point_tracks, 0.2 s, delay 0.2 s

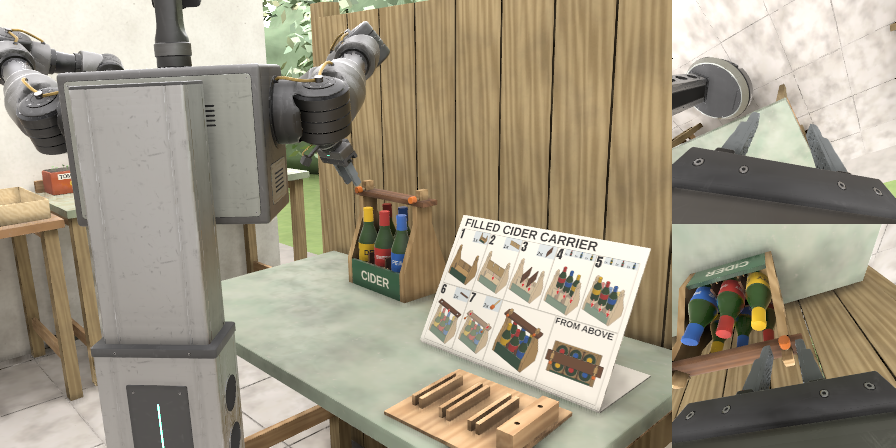R 45 -124 1751, 45 73 51, -59 -18 79, 32. L -570 -115 1659, 4 97 23, -3 -23 97, 66. Camera 592, -5 -97 -23
0: (331.3, 145.1, 1.690)
1: (356.6, 180.2, 1.730)
2: (345.2, 178.0, 1.772)
10: (115.7, 134.7, 1.631)
11: (126.1, 177.3, 1.701)
12: (116.2, 182.7, 1.617)

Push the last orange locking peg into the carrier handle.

0: (319.3, 121.0, 1.654)
1: (345.4, 157.5, 1.694)
2: (334.0, 155.8, 1.735)
10: (115.4, 134.7, 1.630)
11: (125.9, 177.2, 1.701)
12: (116.0, 182.6, 1.617)
